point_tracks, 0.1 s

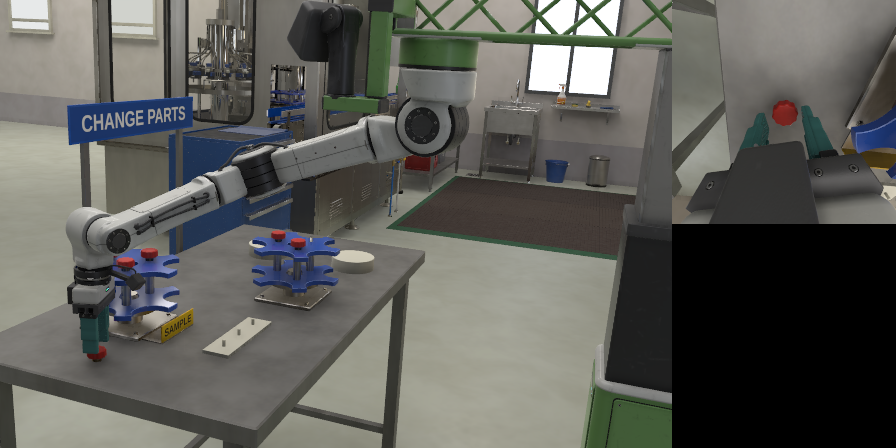R -464 226 1330, -5 97 24, 2 -24 97, 46. Base. Camera 604, 5 -97 -24
0: (92.9, 281.2, 1.301)
1: (88.8, 347.1, 1.298)
2: (100.8, 333.3, 1.362)
base: (0.000, 0.000, 0.000)

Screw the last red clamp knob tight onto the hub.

0: (93.4, 290.2, 1.307)
1: (88.9, 355.9, 1.303)
2: (101.6, 341.8, 1.367)
